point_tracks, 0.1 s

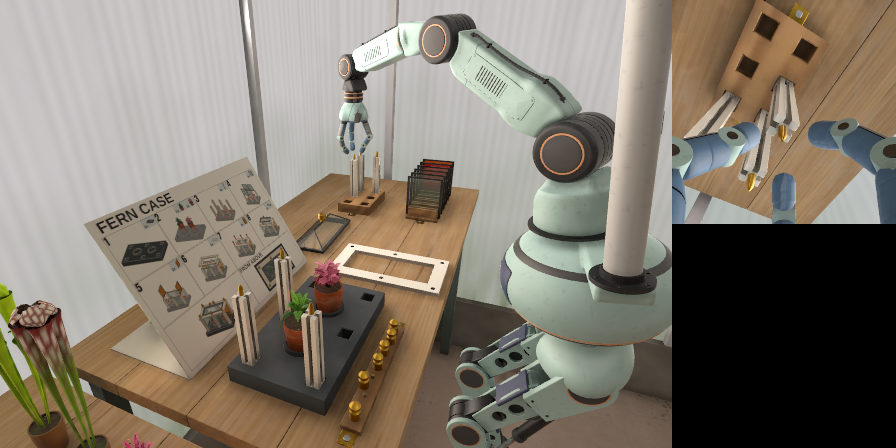R 58 -250 1281, 2 91 42, -91 -15 38, 40, tips 0 -27 146, 24 14 147, -25 14 147. Base. Camera 504, -2 -91 -42
0: (352.5, 110.4, 1.230)
1: (361.0, 148.3, 1.269)
2: (344.3, 146.9, 1.292)
3: (0.000, -0.027, 0.146)
4: (0.024, 0.014, 0.147)
5: (-0.025, 0.014, 0.147)
base: (0.000, 0.000, 0.000)

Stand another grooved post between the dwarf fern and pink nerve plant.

0: (352.5, 111.2, 1.230)
1: (361.0, 149.1, 1.270)
2: (344.3, 147.7, 1.292)
4: (0.024, 0.014, 0.146)
5: (-0.025, 0.014, 0.146)
